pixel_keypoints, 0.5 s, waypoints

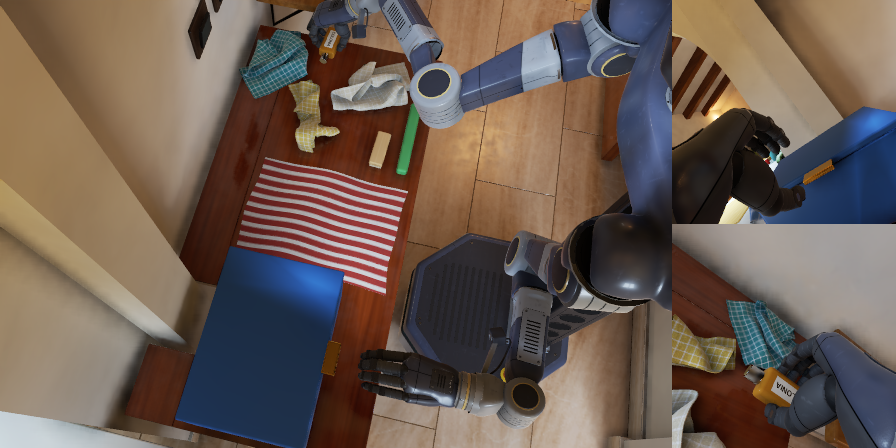R -16 -426 1399, -3 37 93, -96 -26 8, 33, tips 16 22 124, 20 70 125, 4 69 125, -13 69 121, -28 65 109. L 72 242 1015, -76 7 65, 61 43 67, 50, tips 15 -14 124, 21 -79 126, 4 -80 125, -12 -80 122, -27 -82 109. Base. Camera 1233, 2 -37 -93

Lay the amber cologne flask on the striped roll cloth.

R494220470502276472485270471t499521494i500488497m500494498r500498500l500500500 L601718500553718502528700499t500500500i500500500m499500500r500500500l500500501 B500500500
